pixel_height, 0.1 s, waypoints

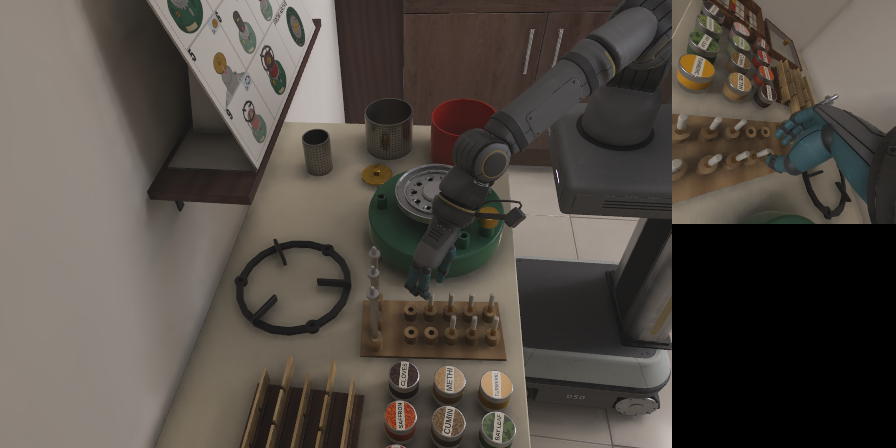R 92 681 521, 1 100 0, -76 1 -65, 25, tips 12 21 104, 20 58 105, 5 58 105. Base. Camera 775, -6 71 70, 100 9 0

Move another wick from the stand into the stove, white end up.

R430290078500500500491t500505500i500495500m500495500 B500499500
